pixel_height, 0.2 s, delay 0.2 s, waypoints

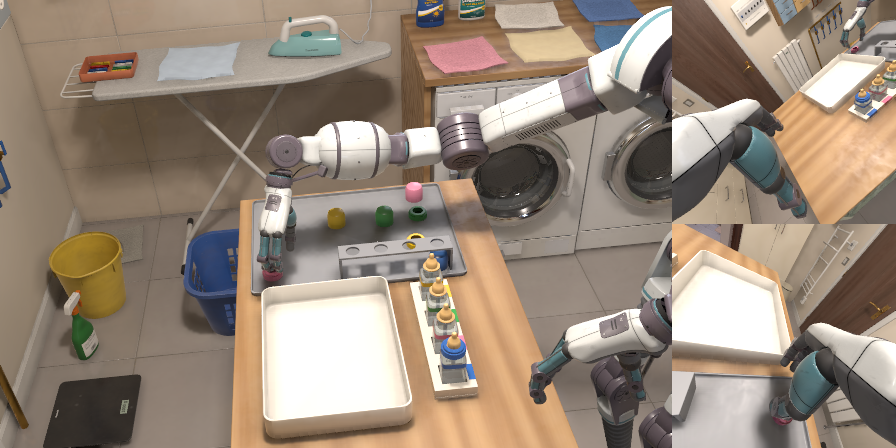R -203 1175 1443, 2 100 -1, -37 0 -93, 60, tips 21 18 153, 30 98 154, 6 98 154. L 324 916 772, 0 100 -1, 99 0 -13, 119, tips 21 14 152, 30 -130 154, 6 -130 154. Base. Camera 1268, -4 60 80, 100 6 0

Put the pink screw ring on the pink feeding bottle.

R271260051501489501500t499500500i499500500m500500500 L587388352500499500500 B500500500
